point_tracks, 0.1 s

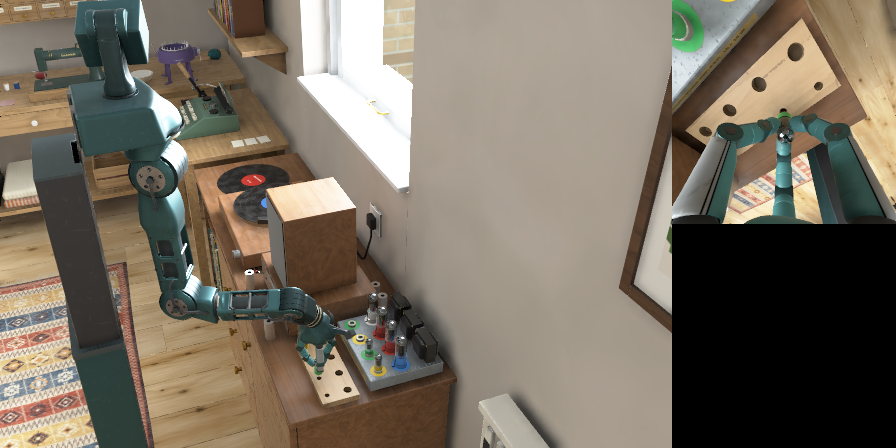R -47 361 1777, 2 85 52, -76 35 -54, 13, tips 0 -14 152, 14 8 152, -13 7 152. Base. Camera 1295, -2 -85 -52
0: (315.3, 325.8, 1.715)
1: (322.0, 358.7, 1.786)
2: (312.1, 364.6, 1.768)
3: (0.000, -0.014, 0.152)
4: (0.014, 0.008, 0.152)
5: (-0.013, 0.007, 0.152)
base: (0.000, 0.000, 0.000)

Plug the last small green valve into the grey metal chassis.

0: (316.2, 323.3, 1.718)
1: (324.3, 355.3, 1.792)
2: (311.5, 363.0, 1.768)
3: (0.000, 0.013, 0.135)
4: (-0.020, -0.011, 0.124)
5: (0.020, -0.012, 0.124)
